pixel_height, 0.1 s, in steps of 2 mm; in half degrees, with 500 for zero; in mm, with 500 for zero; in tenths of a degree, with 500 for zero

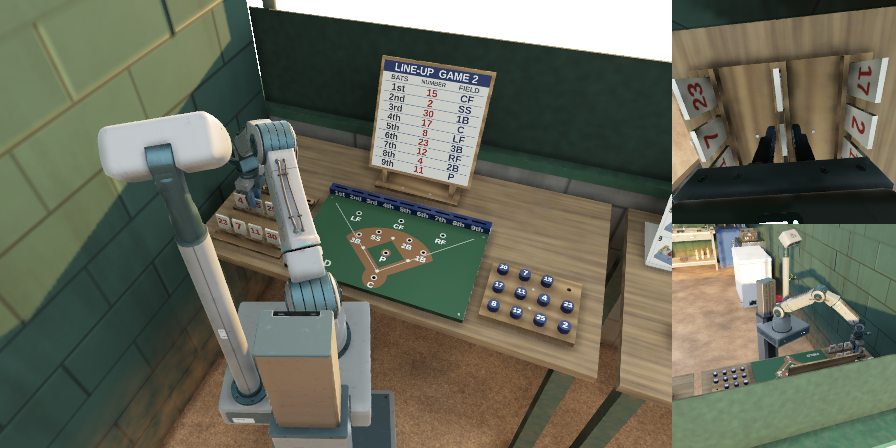R -334 1118 1222, 0 100 0, 41 0 91, 23. Base. Camera 1990, -4 71 70, 100 5 0

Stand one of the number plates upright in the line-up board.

R255203430500500500500 B500500500
